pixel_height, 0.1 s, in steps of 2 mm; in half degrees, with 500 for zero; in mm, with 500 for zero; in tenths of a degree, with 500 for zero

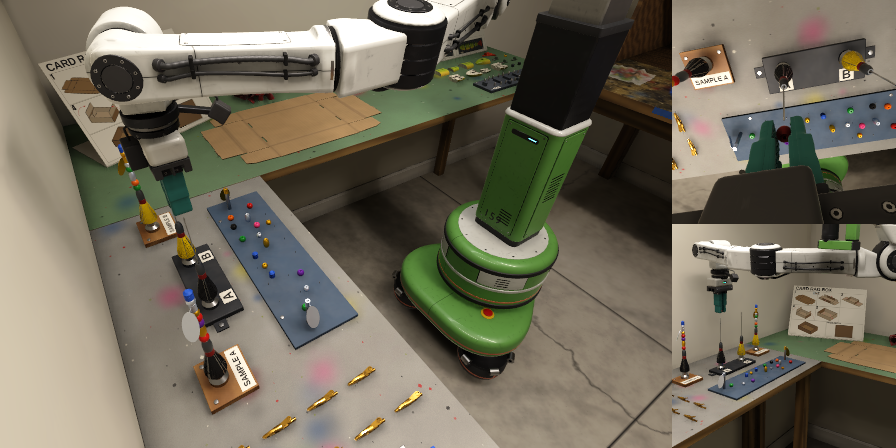R -238 368 479, 0 100 0, -54 0 84, 13. Base. Camera 1447, 0 65 76, 100 0 0

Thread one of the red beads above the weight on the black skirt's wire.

R178203537500500500487 B500500500
